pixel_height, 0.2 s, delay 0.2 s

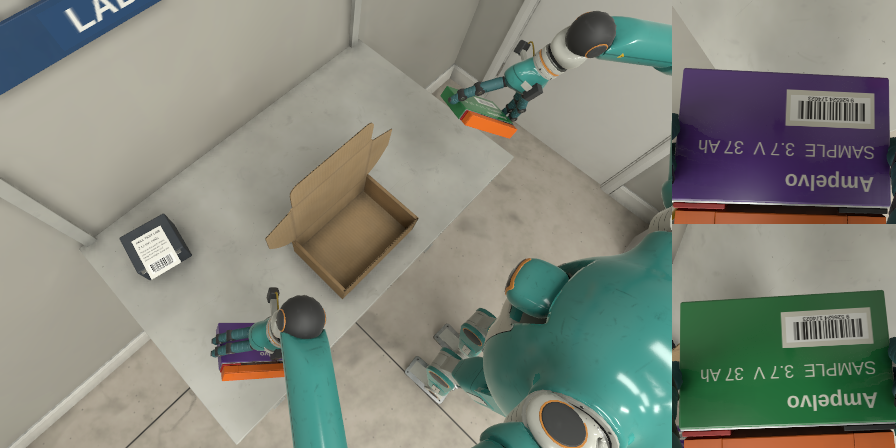R 336 698 555, -47 88 3, 88 47 9, 126, tips 0 -81 142, 12 80 143, -12 81 141. L -135 824 68, -42 90 -9, 90 43 6, 126, tips 0 81 141, 12 -79 142, -12 -80 142. Base. Camera 996, 2 93 37, 100 -3 0

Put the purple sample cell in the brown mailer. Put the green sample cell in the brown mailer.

R509081360556479500500t500527508i500473508m500479507 L272334180551476499500t500471508i500522507m500522507 B500500500
